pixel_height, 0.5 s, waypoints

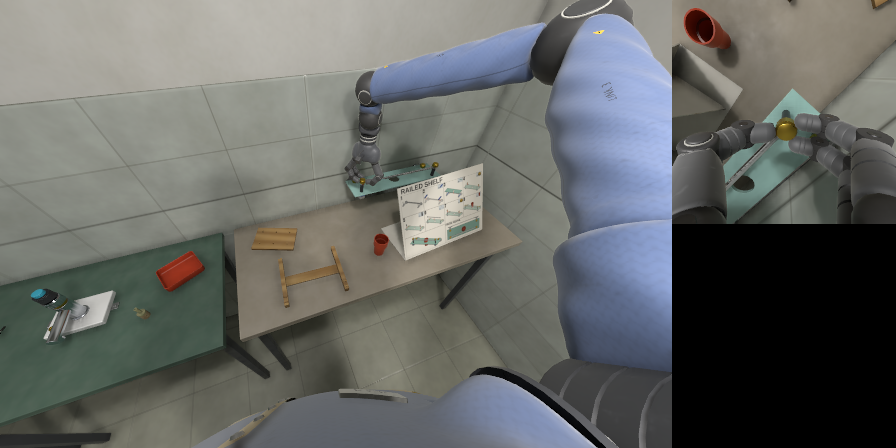R 113 572 765, 0 100 0, -84 0 54, 18, tips 0 -21 159, 15 21 161, -15 17 160. Base. Camera 780, 0 74 68, 100 0 0

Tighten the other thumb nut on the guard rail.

R363181208499532500483t500516491i500484492m500487493 B500500500
